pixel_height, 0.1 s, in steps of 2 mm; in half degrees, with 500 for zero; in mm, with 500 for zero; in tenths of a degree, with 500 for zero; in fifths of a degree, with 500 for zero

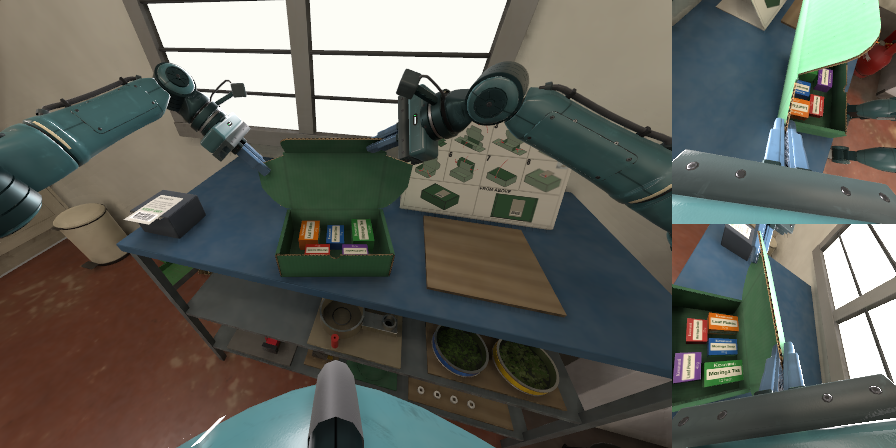R 76 175 454, -63 53 56, 1 -72 70, 2. L -163 240 481, 64 77 0, 0 0 -100, 2. Base. Head 0 40. Camera 1252, 0 64 77, 100 0 0

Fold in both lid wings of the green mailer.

R372151533533500499498 L264168506499500500498
